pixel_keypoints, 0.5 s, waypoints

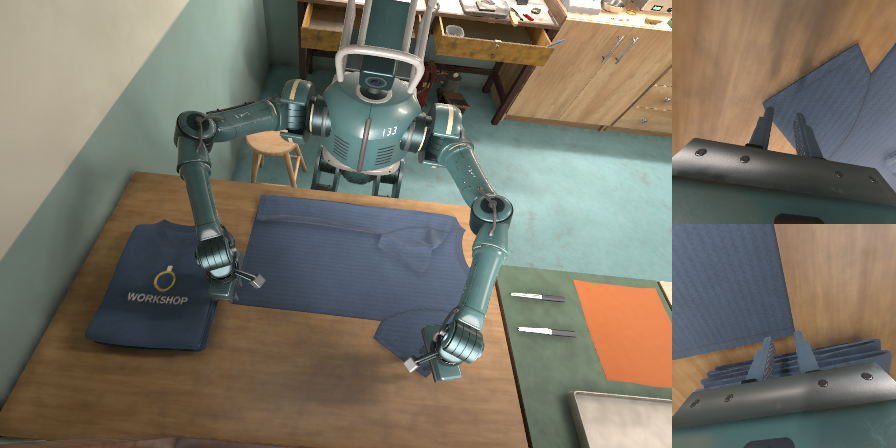R -262 173 819, -7 54 84, -9 84 -54, 28. L 221 331 767, -8 53 84, -13 -85 52, 29. Base. Camera 1663, 7 -54 -84

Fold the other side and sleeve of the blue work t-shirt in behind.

R393584550405598543400623545 L604706535585701530589733530
